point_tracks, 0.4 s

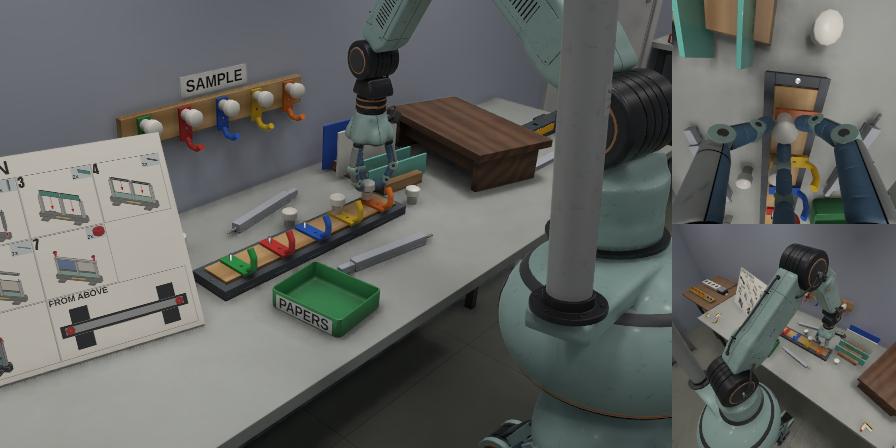R 64 -88 1428, -2 89 46, 38 43 -82, 29, tips 0 -22 147, 20 11 147, -19 11 147. Base. Camera 662, 4 -88 -47
0: (369.0, 123.8, 1.373)
1: (361.3, 175.3, 1.448)
2: (371.3, 184.5, 1.409)
3: (0.000, -0.022, 0.147)
4: (0.020, 0.011, 0.147)
5: (-0.019, 0.011, 0.147)
base: (0.000, 0.000, 0.000)

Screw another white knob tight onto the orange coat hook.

0: (369.0, 124.2, 1.374)
1: (366.1, 177.2, 1.443)
2: (366.3, 183.3, 1.415)
3: (0.000, -0.009, 0.141)
4: (0.004, 0.002, 0.139)
5: (-0.003, 0.001, 0.139)
